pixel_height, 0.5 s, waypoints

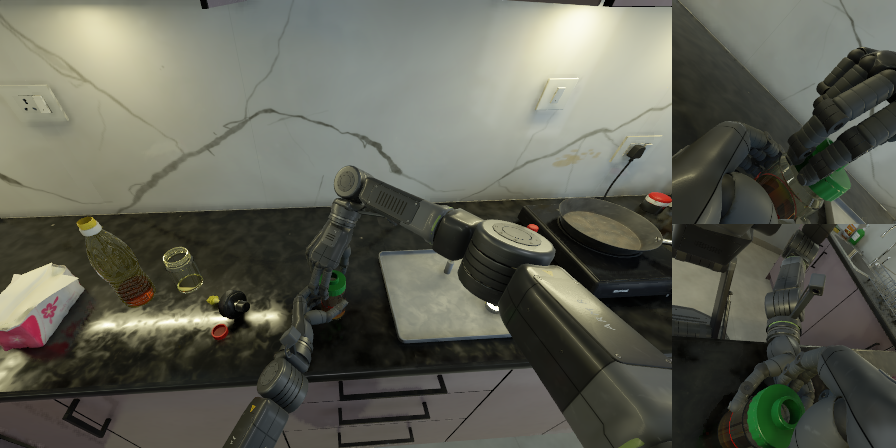R -7 509 404, 0 100 -1, -57 -1 -82, 65, tips 15 7 124, 23 86 125, 7 87 125, -10 40 66, -21 40 59. L -7 561 404, 78 13 61, 62 -1 -79, 51, tips 16 -13 124, 21 -79 125, 4 -80 125, -13 -81 122, -28 -77 109. Base. Head -3 40. Camera 624, 0 64 77, 100 0 0

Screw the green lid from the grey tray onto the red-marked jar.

R332280116500488499500t501500500i500501500m500500500r500500500l499500500 L332294063500500500485t499457487i499524495m501514497r501505499l500502500 E501500
